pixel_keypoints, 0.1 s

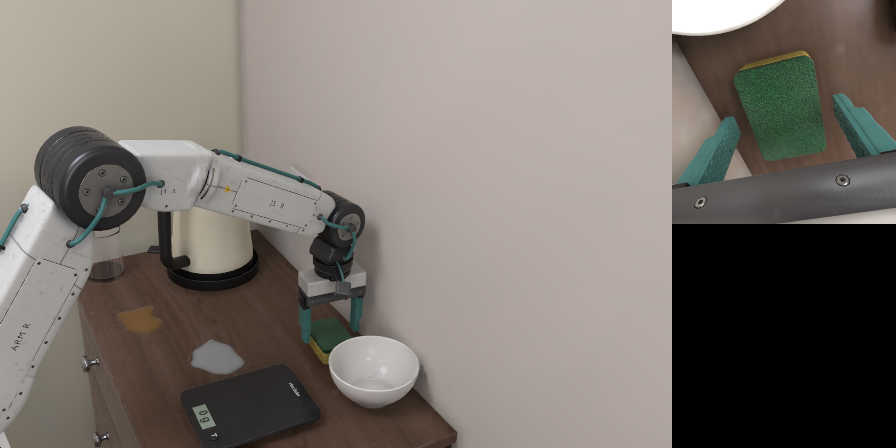R -10 191 1298, -3 90 44, -91 15 -39, 86. Camera 780, 3 -90 -44

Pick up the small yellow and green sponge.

R496582506520657505467675506
